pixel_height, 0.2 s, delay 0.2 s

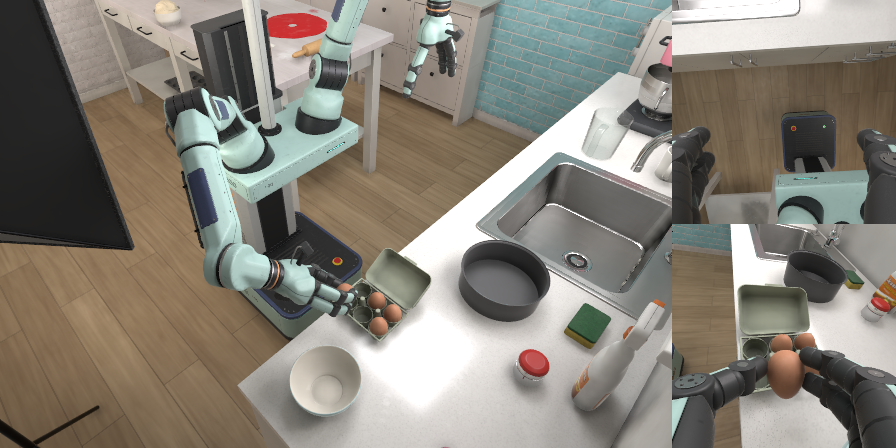R -7 788 591, 73 63 25, 46 -18 -87, 33, tips 0 -28 177, 15 25 178, -15 30 178. L 247 563 1151, 0 100 0, -72 0 -70, 152, tips 0 92 177, 15 -91 178, -15 -91 178. Camera 911, -2 70 71, 100 2 0

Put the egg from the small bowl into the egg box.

R343282111526523486485t500506498i500496499m500495498 L428078348500500500500
